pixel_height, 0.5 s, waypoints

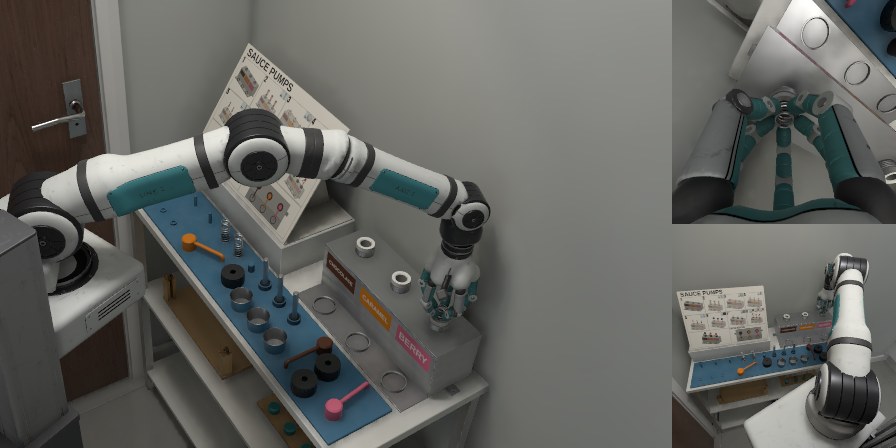R 316 1157 1153, 0 100 -3, -29 3 96, 23, tips 0 -19 146, 18 -6 146, 12 16 146, -12 15 146, -18 -6 146. Base. Camera 1330, 6 64 77, 100 -9 0

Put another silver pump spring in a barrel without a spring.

R417279208500500500506t500497500i503499500m502503500r499502500l497499500 B500500500
